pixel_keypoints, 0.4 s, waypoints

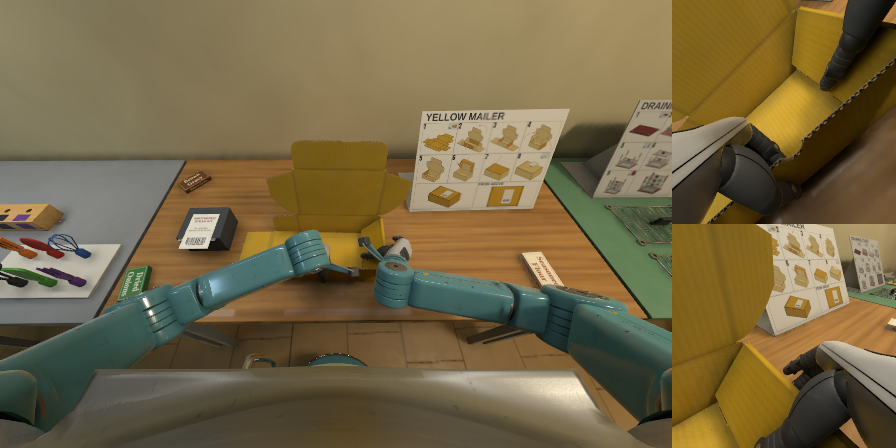R 127 68 631, -33 5 94, 87 -37 33, 78, tips 17 -8 124, 21 104 125, 4 67 125. L -34 139 603, 1 78 63, 0 63 -78, 0, tips 15 -36 124, 21 -48 123, 5 -49 122. Base. Head 0 55. Camera 593, 0 -58 -82

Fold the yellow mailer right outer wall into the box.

R570539506531545507556526502t498501500i500500500m500492500 L484531510485583511486574510t504470486i498514492m500506497 B500500500
